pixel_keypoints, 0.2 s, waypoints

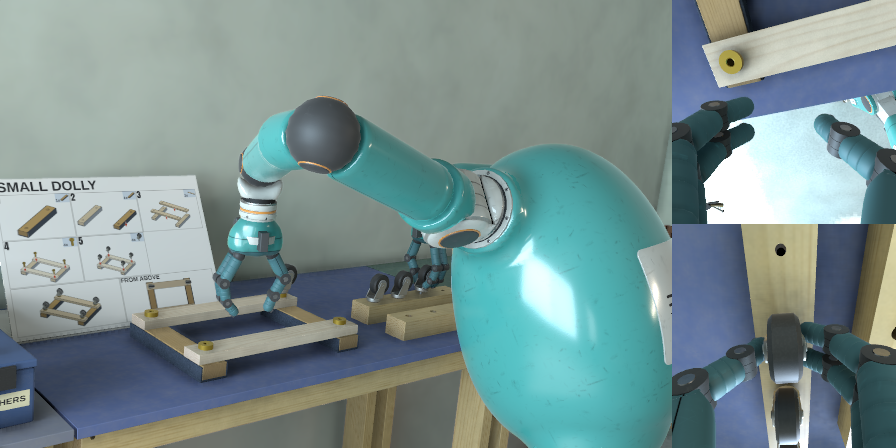R 198 126 1847, -8 98 19, 65 19 -74, 20, tips 0 -19 145, 12 19 146, -12 19 146. L -142 132 1350, -10 97 23, 90 0 43, 47, tips 0 33 145, 12 -31 146, -12 -31 146. Base. Camera 535, 9 -98 -19

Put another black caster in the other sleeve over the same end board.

R592486496584562494591566499t500522490i500482493m500482493 L420513500434616501394619499t500500500i500500500m500500500 B500500500
